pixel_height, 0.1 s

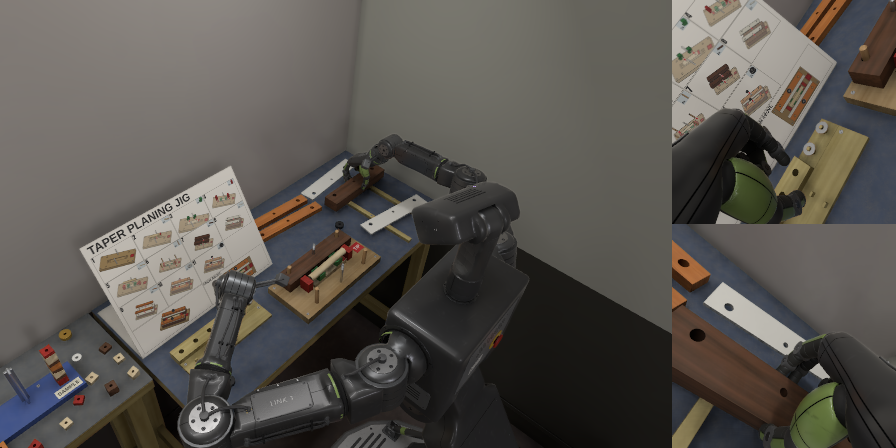R 152 1153 1438, 0 100 0, -77 0 64, 47, tips 15 16 124, 23 79 125, 6 79 125, -10 40 63, -21 39 57. L -163 1066 820, 0 100 0, 33 0 -95, 17, tips 15 -25 124, 15 -68 125, 6 -44 75, -10 -40 66, -22 -39 60. Base. Camera 1204, 5 68 73, 100 -7 0

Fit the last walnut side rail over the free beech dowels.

R355180075500483501485t503533491i498481496m499482495r500500498l501500497 L238305138500500500500t500500500i500499500m500500500r500500500l500500500
